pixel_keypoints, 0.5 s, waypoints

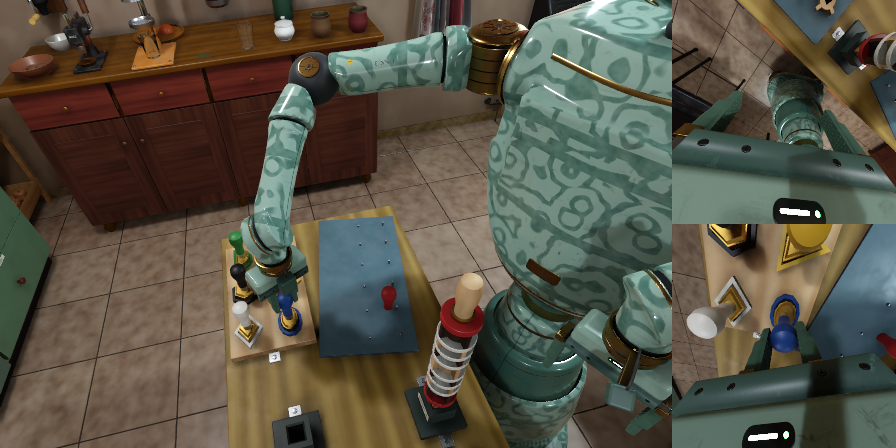R -108 161 854, 5 71 70, 78 -47 41, 33. L 358 234 574, 3 72 69, -63 -52 58, 110. Base. Camera 810, -6 -71 -70

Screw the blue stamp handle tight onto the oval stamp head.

R439560501434627498461601504 L791678502709697501800800500 B500500501
